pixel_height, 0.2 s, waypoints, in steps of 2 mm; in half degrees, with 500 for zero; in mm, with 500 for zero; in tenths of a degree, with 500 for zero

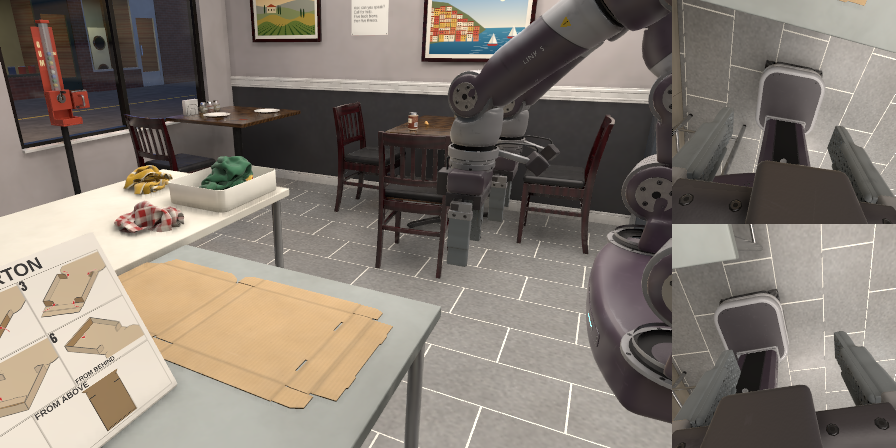R 347 340 979, 0 100 0, 43 0 90, 94. L 195 295 681, 0 100 0, 43 0 90, 94. Base. Camera 1344, 0 36 93, 100 1 0

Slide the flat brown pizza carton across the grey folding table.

R498207502500500500500 L464243524500500500500 B507520479
